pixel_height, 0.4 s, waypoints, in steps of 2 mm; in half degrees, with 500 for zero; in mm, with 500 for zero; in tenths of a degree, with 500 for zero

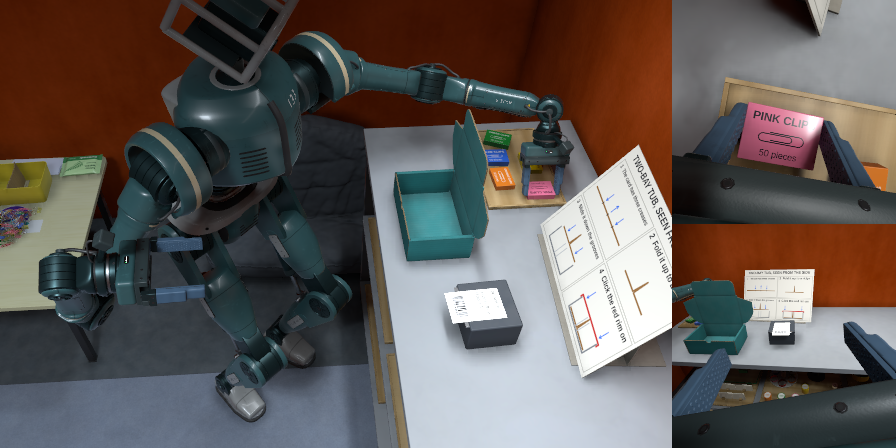R -228 817 647, 98 11 18, 20 -18 -96, 110. L 522 1145 1156, 1 90 -43, -100 0 -4, 69. Base. Camera 1972, 0 74 67, 100 0 0

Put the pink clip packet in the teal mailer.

R195266577 L540161478490488503495
